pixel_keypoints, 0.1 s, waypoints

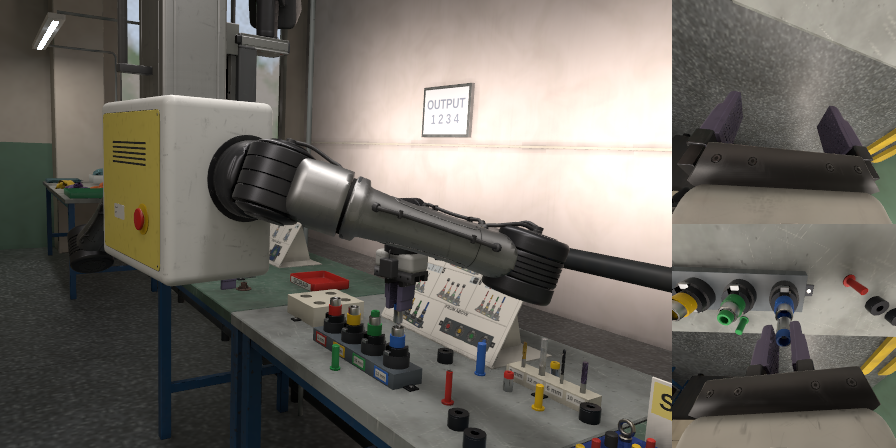R 126 157 1133, -4 99 13, 69 12 -71, 17. L -298 142 1445, -4 99 13, 62 13 -78, 94. Base. Camera 458, 4 -99 -13

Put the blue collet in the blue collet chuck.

R565537501557622499567627504 L383512500 B500500500
